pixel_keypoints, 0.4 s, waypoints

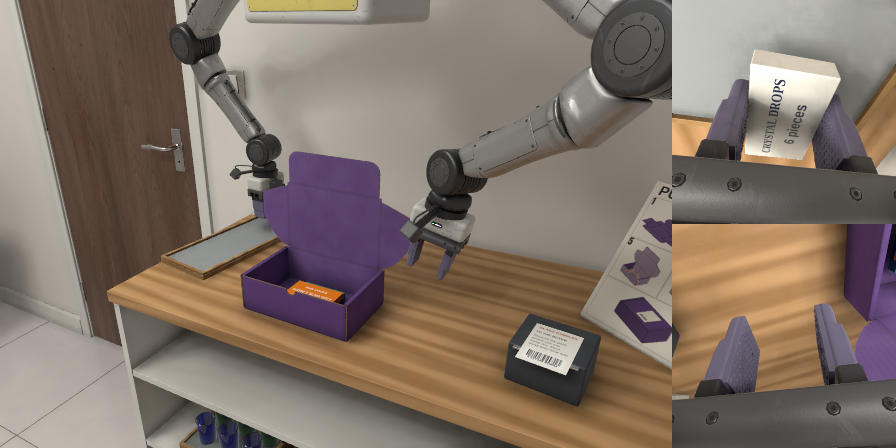R 162 67 895, -17 87 47, -85 -37 37, 45. L -190 -39 1442, 1 92 38, 59 -32 74, 49. Base. Camera 581, -1 -92 -38

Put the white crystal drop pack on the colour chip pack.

R610465499 L402421395414483399397495399 B500500500
